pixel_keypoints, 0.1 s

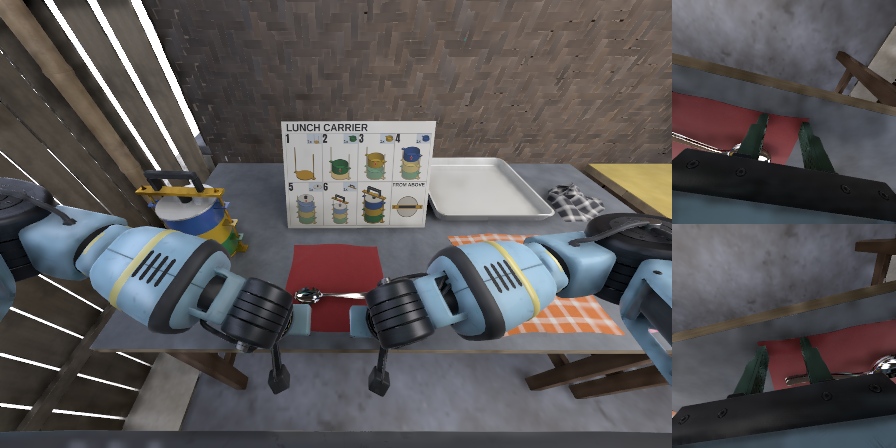R 80 218 472, 0 49 87, -100 -1 0, 42. L -100 215 475, 0 48 88, -100 0 0, 41. Base. Head 0 46. Camera 1306, 0 -70 -72

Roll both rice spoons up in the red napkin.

R547643504549653503523653503 L439641506440650504466650504 B500500500
